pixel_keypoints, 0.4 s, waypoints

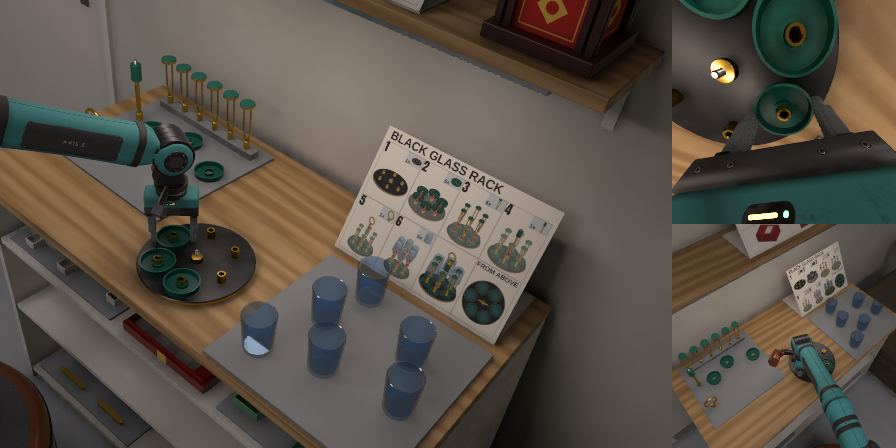R -356 25 1549, -11 77 63, -99 -1 -16, 73. Base. Camera 1064, 11 -77 -63

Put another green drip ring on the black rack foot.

R336451500362516501313515499 B500500500
